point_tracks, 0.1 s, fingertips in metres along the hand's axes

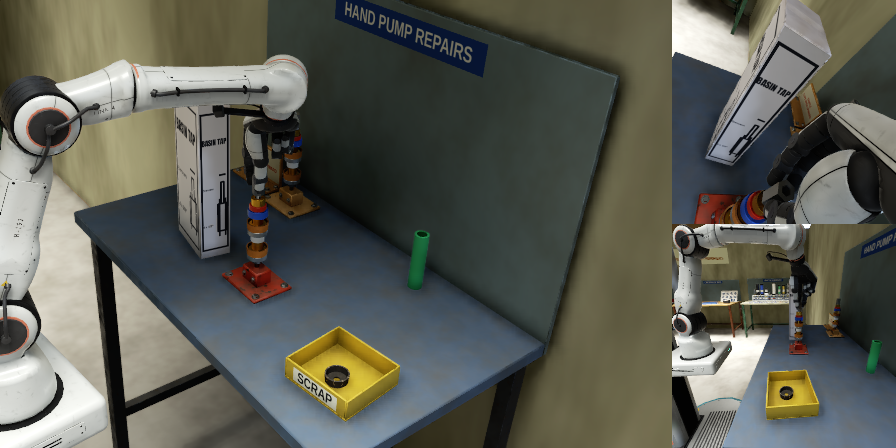R -162 -91 1573, -7 87 50, -21 -50 84, 15, tips 22 48 176, 34 82 177, 8 85 177, -14 60 80, -31 60 72. Camera 981, 7 -86 -50
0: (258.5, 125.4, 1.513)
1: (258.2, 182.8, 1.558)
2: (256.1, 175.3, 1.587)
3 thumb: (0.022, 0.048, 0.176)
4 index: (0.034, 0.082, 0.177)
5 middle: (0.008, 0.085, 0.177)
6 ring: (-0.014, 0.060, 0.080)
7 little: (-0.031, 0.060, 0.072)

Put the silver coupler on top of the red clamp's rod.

0: (258.1, 126.3, 1.513)
1: (256.2, 182.0, 1.564)
2: (258.1, 177.7, 1.582)
3 thumb: (0.023, 0.064, 0.171)
4 index: (0.032, 0.075, 0.175)
5 middle: (0.008, 0.078, 0.175)
6 ring: (-0.015, 0.060, 0.080)
7 little: (-0.030, 0.059, 0.073)
